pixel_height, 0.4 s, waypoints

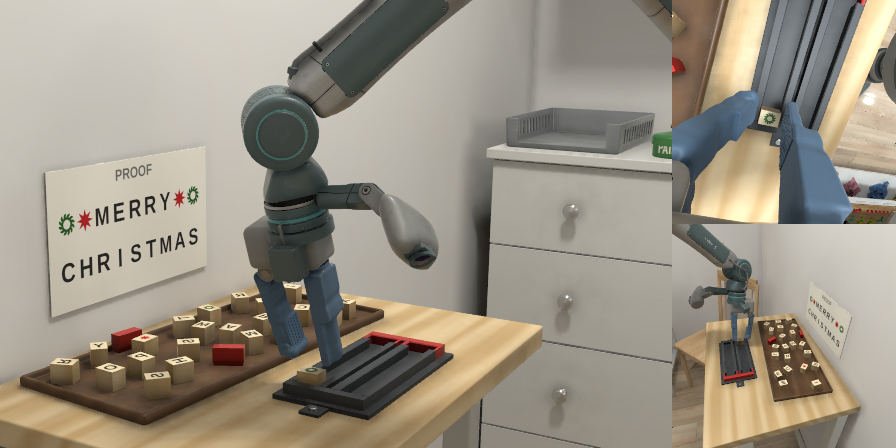R -6 342 1015, 20 97 13, 87 -11 -49, 30. Camera 394, 0 20 98, 100 -1 0

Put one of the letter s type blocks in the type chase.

R301340063505537508500
